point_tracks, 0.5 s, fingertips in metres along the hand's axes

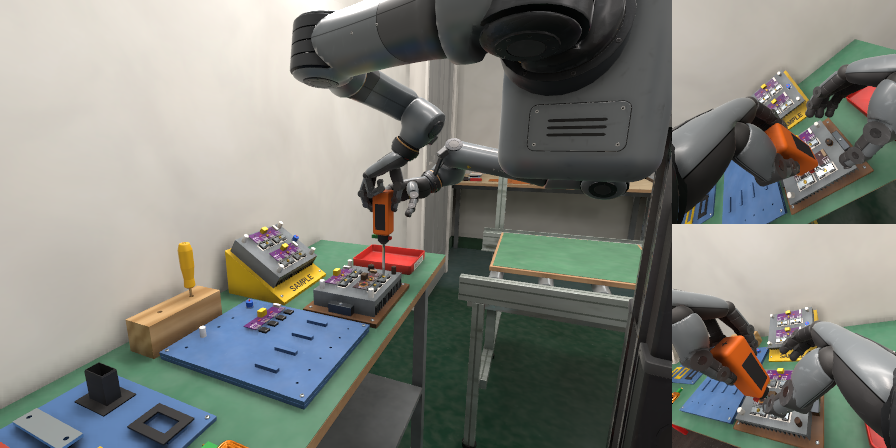R 148 -35 1012, -40 73 -56, -87 -11 49, 70, tips 17 3 124, 27 90 125, 6 90 125, -16 90 121. L 115 -46 947, 5 97 24, 89 7 -46, 35, tips 17 -21 124, 26 -72 125, 6 -73 124, -14 -43 57. Base. Camera 414, -2 -97 -24
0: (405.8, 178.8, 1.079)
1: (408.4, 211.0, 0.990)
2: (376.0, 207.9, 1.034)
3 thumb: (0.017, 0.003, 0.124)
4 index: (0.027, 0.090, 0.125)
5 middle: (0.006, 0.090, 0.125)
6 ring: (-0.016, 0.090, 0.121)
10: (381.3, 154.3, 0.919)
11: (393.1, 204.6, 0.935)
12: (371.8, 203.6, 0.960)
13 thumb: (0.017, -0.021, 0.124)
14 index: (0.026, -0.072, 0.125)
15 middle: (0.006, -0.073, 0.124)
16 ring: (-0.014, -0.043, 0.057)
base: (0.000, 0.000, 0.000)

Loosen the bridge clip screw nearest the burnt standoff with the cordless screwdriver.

0: (405.7, 178.8, 1.078)
1: (408.4, 211.0, 0.990)
2: (375.9, 207.8, 1.034)
4 index: (0.028, 0.090, 0.125)
6 ring: (-0.017, 0.091, 0.121)
10: (380.8, 159.8, 0.921)
11: (389.5, 209.8, 0.940)
12: (374.0, 208.9, 0.959)
13 thumb: (0.023, -0.072, 0.099)
14 index: (0.024, -0.043, 0.115)
15 middle: (0.006, -0.046, 0.113)
16 ring: (-0.013, -0.043, 0.057)
